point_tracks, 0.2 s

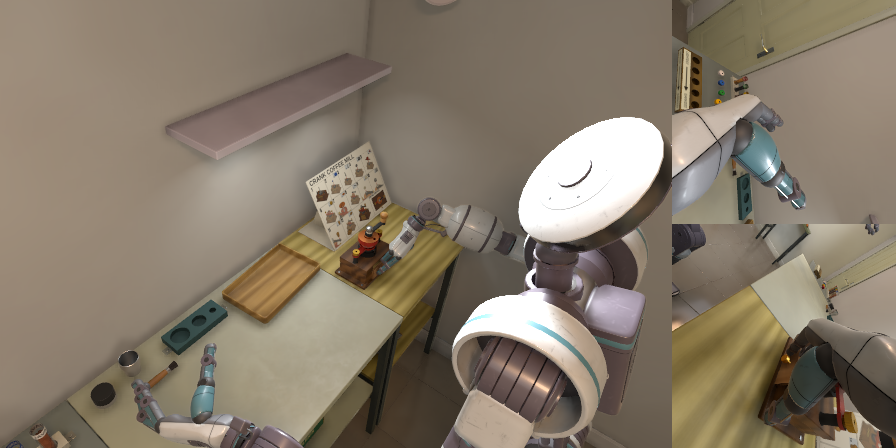R 199 140 1673, -34 55 76, -60 49 -63, 73, tips 21 -5 153, 21 121 155, 9 54 93. L -297 273 834, -40 -67 63, 88 -46 6, 119, tips 21 14 152, 30 -130 154, 6 -130 154. Base. Camera 2001, 4 -78 -63
0: (403.1, 244.0, 1.582)
1: (394.8, 254.1, 1.702)
2: (381.7, 267.6, 1.644)
3: (0.021, -0.005, 0.153)
4: (0.021, 0.121, 0.155)
5: (0.009, 0.054, 0.093)
10: (187.2, 432.2, 0.759)
11: (208.6, 351.9, 0.839)
12: (140.8, 388.2, 0.830)
13: (0.021, 0.014, 0.152)
14: (0.030, -0.130, 0.154)
15: (0.006, -0.130, 0.154)
base: (0.000, 0.000, 0.000)

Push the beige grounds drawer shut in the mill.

0: (404.2, 244.2, 1.578)
1: (395.8, 254.2, 1.699)
2: (382.6, 267.7, 1.640)
3: (0.022, -0.005, 0.153)
4: (0.020, 0.121, 0.155)
5: (0.009, 0.055, 0.092)
10: (187.1, 432.1, 0.759)
11: (208.5, 351.9, 0.839)
12: (140.6, 388.2, 0.830)
